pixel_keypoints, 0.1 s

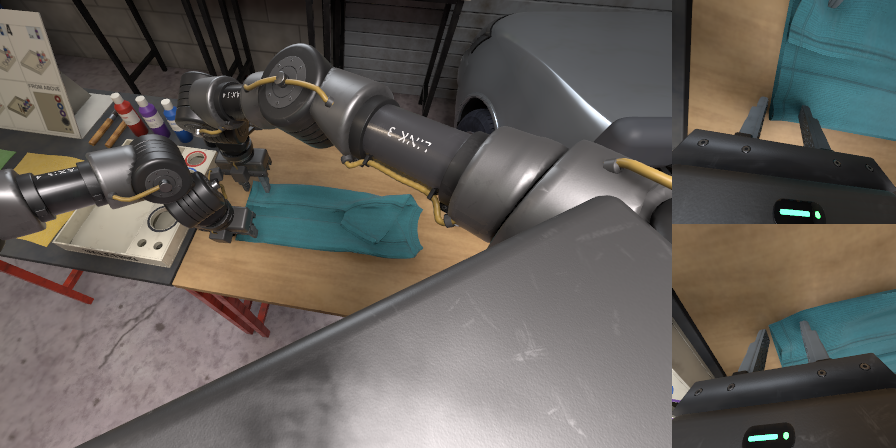R -203 -96 771, 7 47 88, 99 8 -12, 44. L -218 18 704, 9 28 95, 99 7 -12, 44. Base. Head -25 60. Camera 634, 0 -50 -87

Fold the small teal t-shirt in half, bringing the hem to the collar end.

R405398504412444503432445503 L384488505419513504396510503 B500500500
